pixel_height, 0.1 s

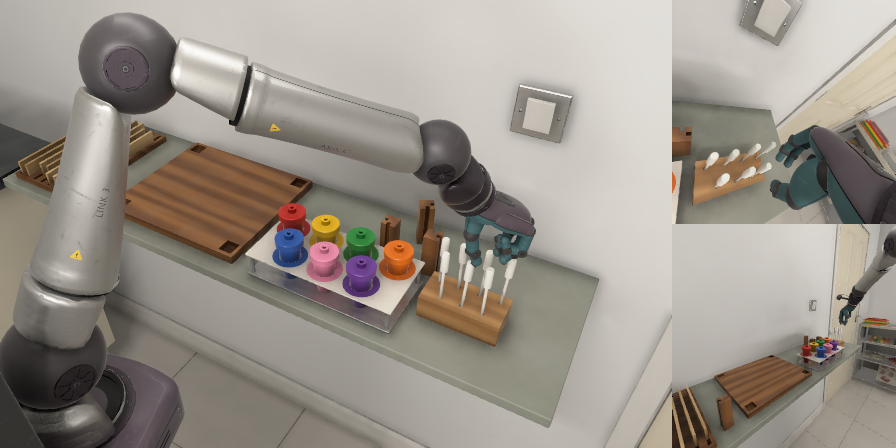R 221 582 642, 0 100 -1, 95 0 31, 25, tips 15 27 125, 24 67 126, 6 66 125, -10 40 66, -21 39 59. Base. Camera 762, 0 63 78, 100 1 0

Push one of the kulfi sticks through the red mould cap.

R491256170501480500501t500500500i500500500m500500500r500500500l501500500 B500500500
